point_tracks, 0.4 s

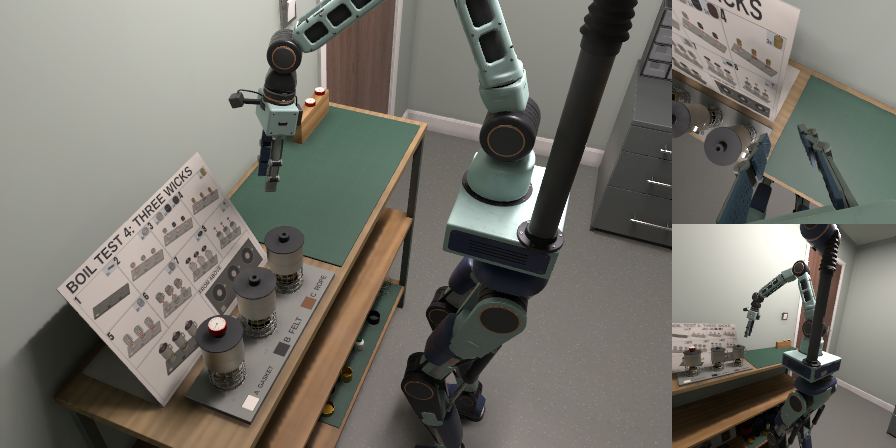R -148 -106 1301, -19 78 59, -33 -62 71, 49. Base. Camera 1004, 0 -74 -67
0: (273.4, 124.9, 1.230)
1: (270.4, 182.9, 1.277)
2: (262.3, 164.9, 1.326)
base: (0.000, 0.000, 0.000)

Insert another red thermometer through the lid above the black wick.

0: (286.8, 96.3, 1.329)
1: (283.0, 151.0, 1.377)
2: (275.9, 135.0, 1.426)
